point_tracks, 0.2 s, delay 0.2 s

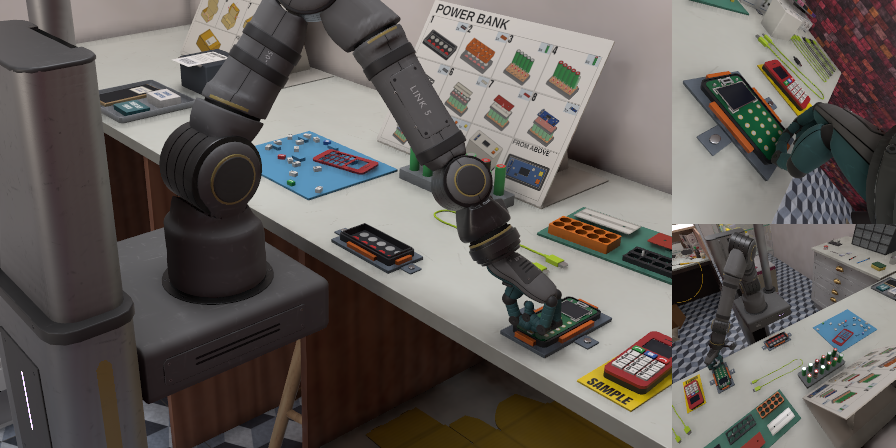R 251 141 1148, 3 88 47, 76 28 -59, 0, tips 15 34 90, 16 42 91, 6 37 54. Base. Camera 640, 0 -90 -44
0: (537.4, 251.6, 1.092)
1: (523.7, 329.9, 1.154)
2: (537.5, 335.4, 1.143)
3: (0.015, 0.034, 0.090)
4: (0.016, 0.042, 0.091)
5: (0.006, 0.037, 0.054)
base: (0.000, 0.000, 0.000)

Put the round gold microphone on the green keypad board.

0: (533.6, 249.9, 1.079)
1: (522.8, 326.7, 1.145)
2: (536.7, 332.3, 1.134)
3: (0.015, 0.035, 0.089)
4: (0.016, 0.043, 0.090)
5: (0.006, 0.038, 0.056)
